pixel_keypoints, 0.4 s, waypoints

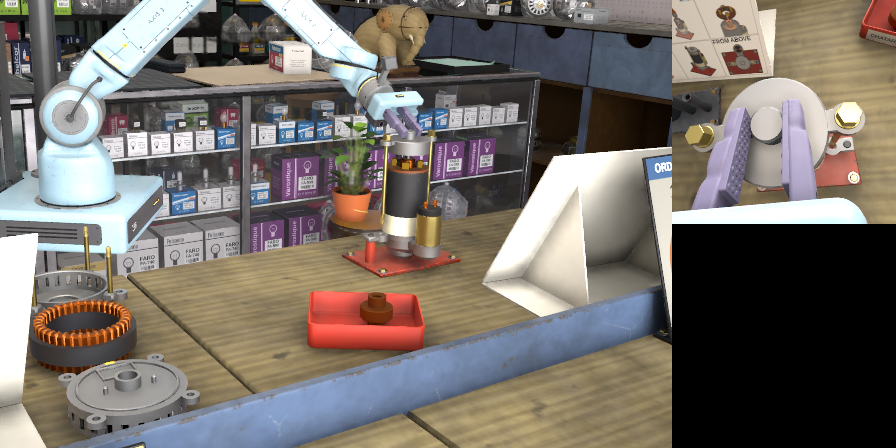R 124 -171 1517, 47 70 -53, -83 14 -54, 23. Base. Camera 527, 3 -96 -29

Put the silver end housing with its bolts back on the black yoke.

R534311503571372499561373507 B500500500
